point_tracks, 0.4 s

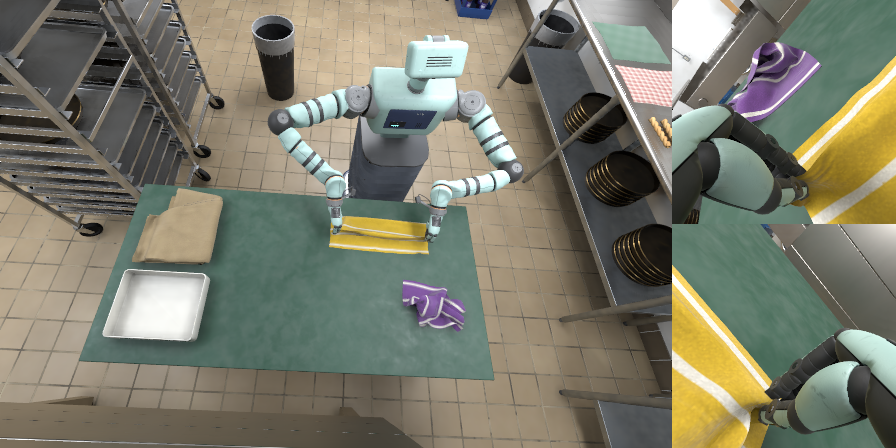R 2 25 1216, -6 57 82, 5 82 -57, 0, tips 12 32 105, 18 43 106, 4 41 106. L 372 58 1227, -7 57 82, 4 -82 58, 0, tips 12 -32 105, 18 -43 106, 5 -42 105. Base. Camera 1147, 7 -43 -90
0: (337.5, 211.4, 1.118)
1: (335.4, 227.2, 1.222)
2: (335.6, 231.3, 1.210)
3: (0.012, 0.032, 0.105)
4: (0.018, 0.043, 0.106)
5: (0.004, 0.041, 0.106)
10: (436.0, 220.1, 1.129)
11: (425.5, 235.1, 1.233)
12: (426.1, 239.2, 1.221)
13: (0.012, -0.032, 0.105)
14: (0.018, -0.043, 0.106)
15: (0.005, -0.042, 0.105)
base: (0.000, 0.000, 0.000)

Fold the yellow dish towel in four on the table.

0: (337.2, 211.9, 1.119)
1: (335.2, 227.9, 1.223)
2: (335.4, 231.9, 1.211)
3: (0.015, 0.056, 0.096)
4: (0.016, 0.027, 0.098)
5: (0.004, 0.034, 0.102)
10: (435.6, 220.6, 1.130)
11: (425.2, 235.7, 1.234)
12: (425.9, 239.8, 1.222)
13: (0.015, -0.053, 0.096)
14: (0.016, -0.028, 0.099)
15: (0.004, -0.036, 0.102)
